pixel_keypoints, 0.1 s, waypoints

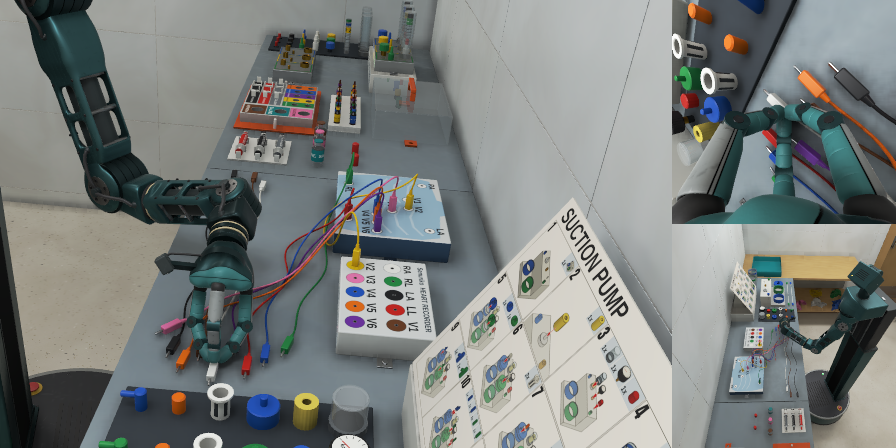R -175 187 1054, -8 99 -12, -3 12 99, 0, tips 0 -7 152, 7 4 152, -8 4 152. Base. Camera 705, 9 -87 -48

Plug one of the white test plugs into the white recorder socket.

R387561491376685479380684501t500485501i511506501m489506501 B500500500
